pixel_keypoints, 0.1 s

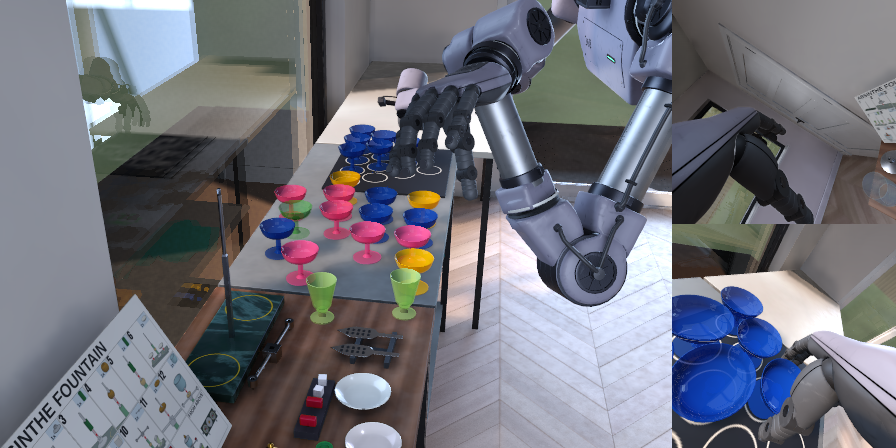R 200 -234 2056, 1 90 44, 12 -44 89, 83, tips 15 -2 124, 25 96 125, 5 96 125, -11 40 65, -27 38 59. L 107 -49 752, -10 98 -16, 70 19 69, 96, tips 15 12 123, 26 -105 124, 5 -106 125, -16 -106 122, -40 -102 103. Base. Camera 762, -1 -90 -44

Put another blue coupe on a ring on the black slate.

R569315499568386497569367501t500500500i500500500r500500500l500500500 B500500500
